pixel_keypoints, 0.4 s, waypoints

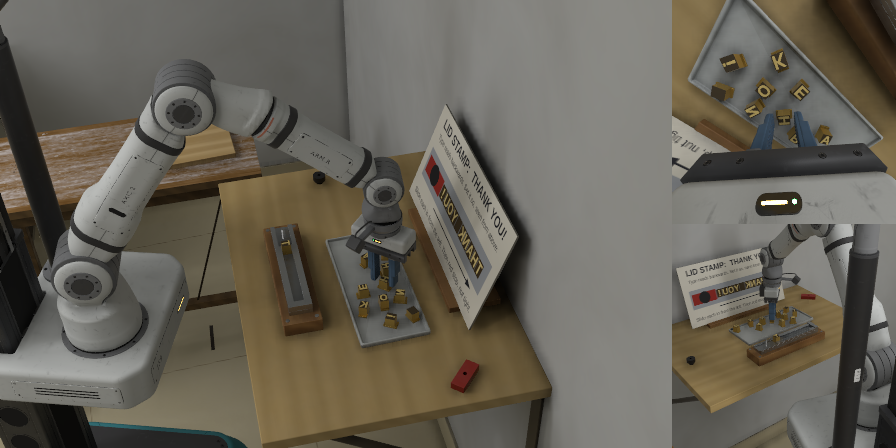R 91 98 1751, 5 76 64, -86 -30 42, 28. Camera 1242, -5 -76 -64

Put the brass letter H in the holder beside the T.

R546509503558587503536575503
